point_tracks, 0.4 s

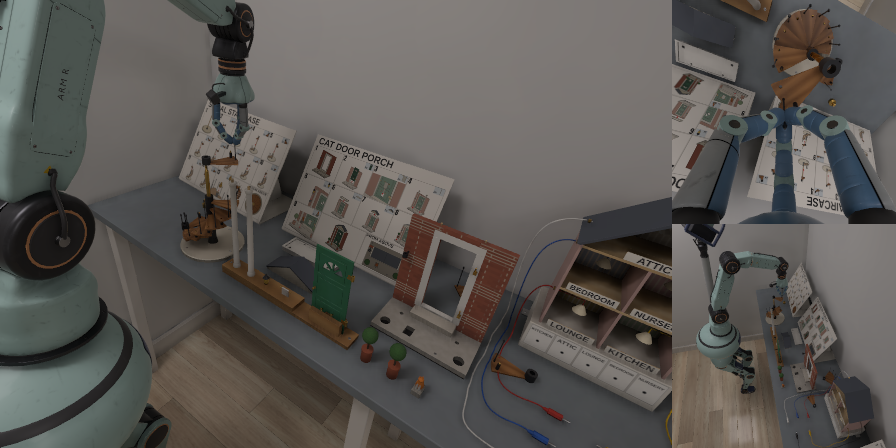R -246 -208 900, -11 85 52, -72 -43 54, 0, tips 0 -7 146, 7 4 146, -8 4 146. Base. Camera 1418, 10 -85 -52
0: (232.0, 85.9, 0.837)
1: (235.9, 138.6, 0.895)
2: (231.1, 136.0, 0.905)
3: (0.000, -0.007, 0.146)
4: (0.007, 0.004, 0.146)
5: (-0.008, 0.004, 0.146)
base: (0.000, 0.000, 0.000)

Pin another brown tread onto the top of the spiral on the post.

0: (232.0, 91.7, 0.845)
1: (235.9, 143.5, 0.902)
2: (231.2, 141.0, 0.913)
3: (0.000, 0.000, 0.142)
4: (-0.003, 0.000, 0.140)
5: (0.002, -0.001, 0.140)
